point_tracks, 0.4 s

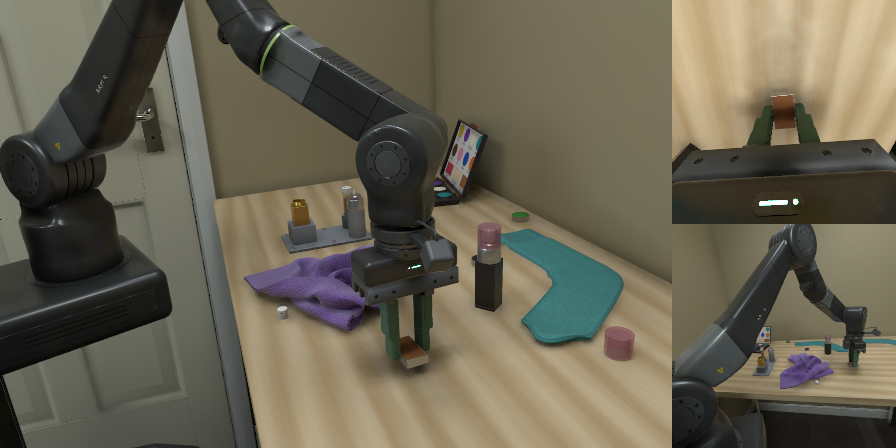R 84 139 661, 8 94 34, -93 19 -31, 27. Base. Camera 391, -8 -94 -34
0: (402.5, 246.7, 0.621)
1: (424.4, 336.5, 0.669)
2: (388.5, 346.9, 0.654)
base: (0.000, 0.000, 0.000)

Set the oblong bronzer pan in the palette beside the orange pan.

0: (404.3, 183.4, 0.668)
1: (422.8, 271.8, 0.715)
2: (392.2, 278.8, 0.704)
